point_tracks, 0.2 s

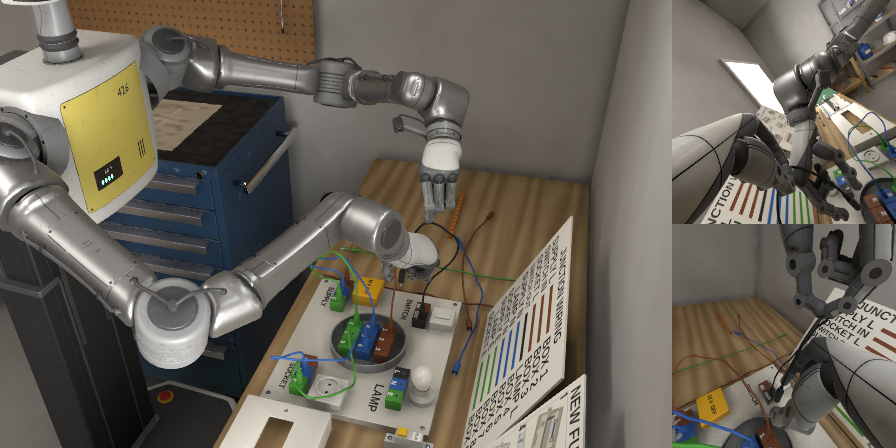R 126 92 1274, -16 56 81, 95 -13 27, 20, tips 14 25 134, 16 76 136, 7 47 80, -11 44 71. L 169 -4 1202, -1 97 24, 14 -24 96, 0, tips 19 -46 123, 19 -58 124, 7 -49 67, -11 -47 60. Base. Camera 966, -3 -83 -56
0: (417.7, 236.8, 1.177)
1: (391.5, 273.0, 1.269)
2: (411.3, 269.9, 1.280)
3: (0.014, 0.025, 0.134)
4: (0.016, 0.076, 0.136)
5: (0.007, 0.047, 0.080)
6: (-0.011, 0.044, 0.071)
10: (432.7, 153.9, 1.173)
11: (429.5, 219.4, 1.212)
12: (429.5, 222.0, 1.193)
13: (0.019, -0.046, 0.123)
14: (0.019, -0.058, 0.124)
15: (0.007, -0.049, 0.067)
16: (-0.011, -0.047, 0.060)
base: (0.000, 0.000, 0.000)

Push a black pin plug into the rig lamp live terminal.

0: (418.4, 237.6, 1.176)
1: (394.5, 272.3, 1.271)
2: (410.4, 269.5, 1.280)
3: (0.015, 0.029, 0.134)
4: (0.016, 0.070, 0.136)
6: (-0.011, 0.043, 0.070)
10: (432.6, 153.8, 1.173)
11: (429.4, 219.3, 1.212)
12: (429.4, 222.0, 1.192)
13: (0.021, -0.063, 0.115)
14: (0.022, -0.043, 0.115)
15: (0.007, -0.048, 0.068)
16: (-0.011, -0.046, 0.060)
